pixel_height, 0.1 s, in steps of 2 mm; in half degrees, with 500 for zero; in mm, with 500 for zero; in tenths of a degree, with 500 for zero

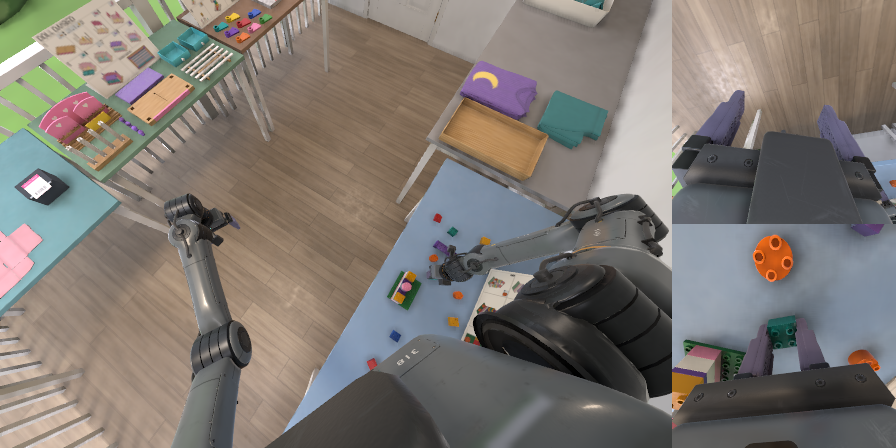R 407 952 99, 0 100 0, 99 0 -11, 31. L -397 751 226, 0 100 0, 85 0 53, 94. Base. Camera 1731, 0 95 32, 100 0 0

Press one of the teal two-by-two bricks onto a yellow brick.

R434274398500500500469 B500500500
